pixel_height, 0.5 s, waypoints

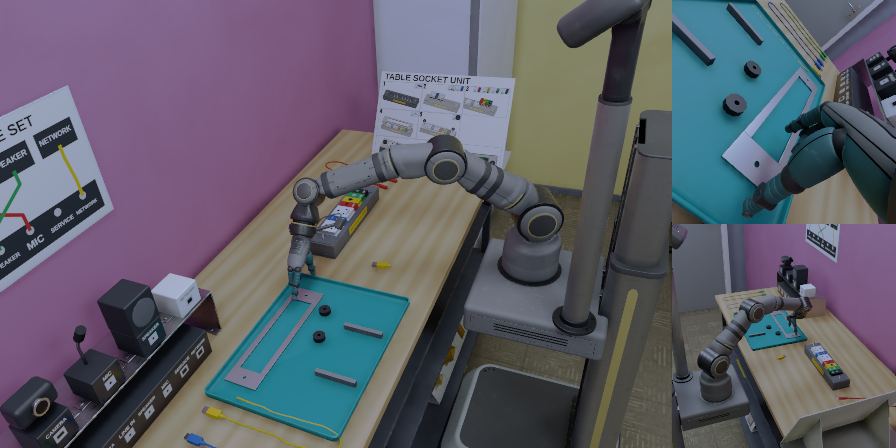R -160 855 1032, 0 100 0, -44 0 -90, 59, tips 13 -10 103, 13 86 105, 5 36 66. Base. Camera 900, -5 56 83, 100 10 0

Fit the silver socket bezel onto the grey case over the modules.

R304287033499500501468t500513493i500483486m500500497 B500500500
